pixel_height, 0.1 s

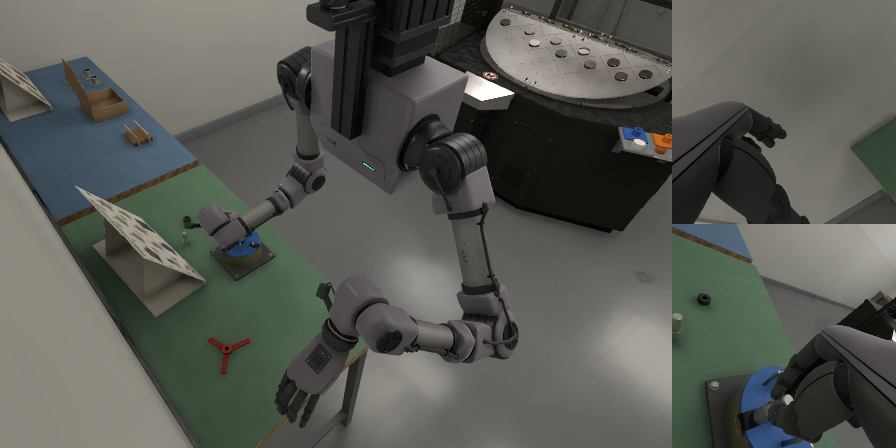R -314 1057 931, 0 100 2, 4 -2 100, 6, tips 15 34 124, 21 53 124, 5 56 125, -12 43 56, -28 40 51. L -14 784 324, 0 100 0, 73 0 68, 96, tips 15 12 123, 26 -105 124, 5 -106 125, -16 -106 122, -40 -102 103. Base. Camera 1193, 4 72 69, 100 -5 0

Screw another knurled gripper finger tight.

R225235136500500500494t501506498i500498499m500496498r500500500l500500500 L306382410 B500500500
